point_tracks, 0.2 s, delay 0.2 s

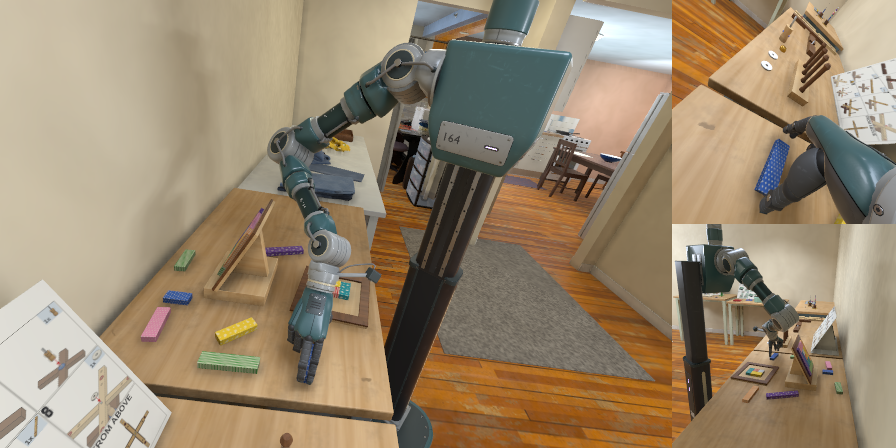R -48 272 657, -16 88 45, -17 43 -89, 96, tips 15 -11 123, 24 105 125, 6 105 126, -10 40 66, -21 39 60. Base. Camera 577, 16 -88 -44
0: (320.0, 309.5, 0.602)
1: (318.1, 332.1, 0.708)
2: (304.9, 376.3, 0.605)
3: (0.015, -0.011, 0.123)
4: (0.024, 0.105, 0.125)
5: (0.006, 0.105, 0.126)
6: (-0.010, 0.040, 0.066)
7: (-0.021, 0.039, 0.060)
base: (0.000, 0.000, 0.000)

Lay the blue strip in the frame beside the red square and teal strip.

0: (316.9, 314.8, 0.610)
1: (315.1, 337.0, 0.714)
2: (302.6, 379.8, 0.615)
3: (0.015, -0.003, 0.124)
4: (0.024, 0.101, 0.126)
5: (0.006, 0.102, 0.126)
